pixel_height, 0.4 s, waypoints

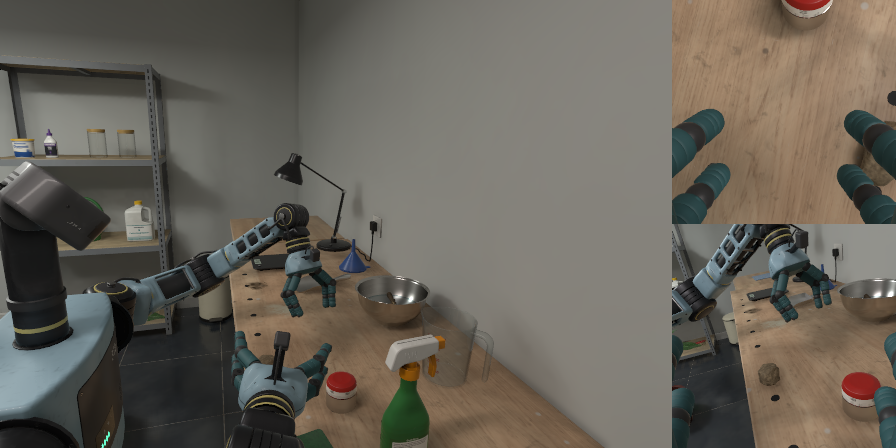R -74 329 529, -4 7 100, 99 15 3, 112, tips 19 -66 131, 19 66 131, -19 66 131, -19 -66 131. L -45 402 858, 26 90 -34, -86 6 -50, 68, tips 19 42 131, 19 -42 131, -19 -42 131, -19 42 131. Camera 545, 1 23 97, 100 -2 0

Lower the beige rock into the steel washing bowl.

R280355217500500500500 L265322123495571507501i500500500m500500500r500500500
